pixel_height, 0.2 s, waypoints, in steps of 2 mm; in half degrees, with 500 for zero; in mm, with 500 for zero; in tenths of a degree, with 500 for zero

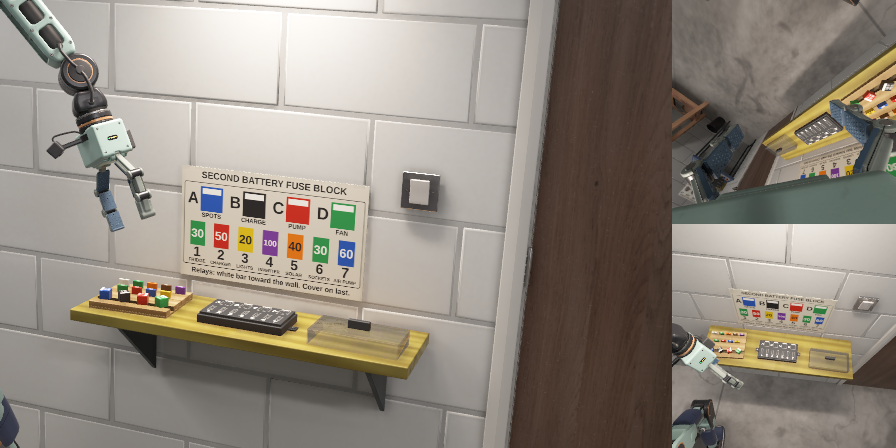R -342 388 1525, 39 91 -17, -54 37 76, 138. Base. Camera 1355, 1 23 97, 100 -6 0

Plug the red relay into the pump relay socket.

R147220484473461491500 B500500500
